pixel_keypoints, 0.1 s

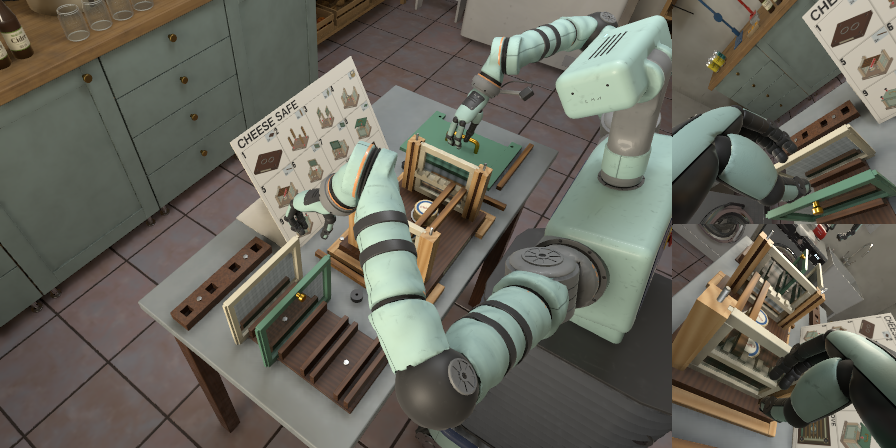R 291 -193 1132, -1 66 75, -81 43 -39, 18, tips 13 24 104, 20 54 105, 6 55 105. L -39 10 835, 1 65 76, 93 27 -24, 26, tips 12 -20 105, 20 -59 106, 6 -58 105. Base. Camera 917, 0 -65 -76

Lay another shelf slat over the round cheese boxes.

R641326530634384529626395527t500500500i500500500m500499500 L473432500490514499463502501t500501500i500500500m500500500
